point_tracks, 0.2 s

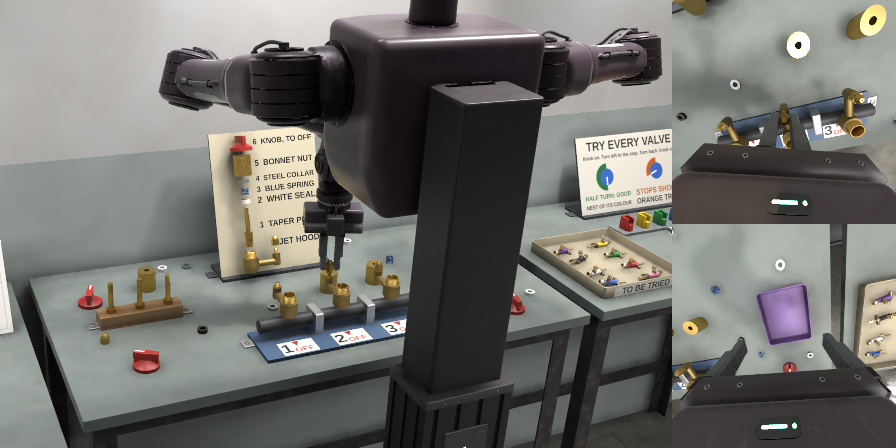R 311 -55 1998, -6 92 40, 94 -8 34, 110. L -12 75 1797, -6 92 40, 99 1 13, 16. Base. Camera 896, 6 -92 -40
0: (485.3, 145.2, 1.950)
1: (451.5, 200.0, 1.976)
2: (504.5, 195.5, 2.020)
10: (332.7, 204.9, 1.750)
11: (337.9, 261.7, 1.800)
12: (319.6, 261.6, 1.795)
base: (0.000, 0.000, 0.000)

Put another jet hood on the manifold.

0: (485.3, 145.3, 1.950)
1: (451.6, 200.1, 1.976)
2: (504.7, 195.6, 2.020)
10: (332.6, 208.1, 1.752)
11: (336.6, 264.8, 1.801)
12: (320.8, 264.7, 1.797)
